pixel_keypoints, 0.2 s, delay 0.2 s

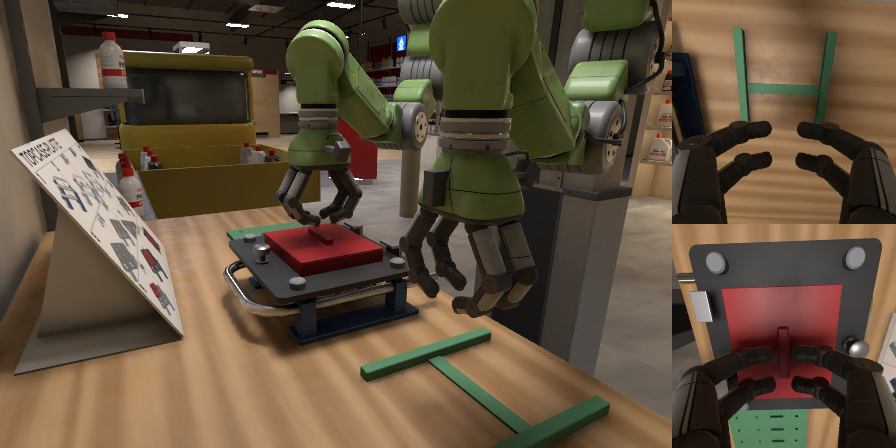R -27 -1 675, 0 96 27, -89 12 -44, 16, tips 18 -18 129, 18 15 130, -18 15 130, -18 -17 130. L 122 77 419, 0 96 28, 47 24 -85, 24, tips 18 20 131, 18 -20 131, -18 -20 131, -18 20 130. Base. Camera 302, 0 -96 -28

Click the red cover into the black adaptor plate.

R466362605484462607451467594t500488502i500514501m500514500r500488500 L632436502639628497605600506t500501499i500500500m500499500r500501500 B500500500
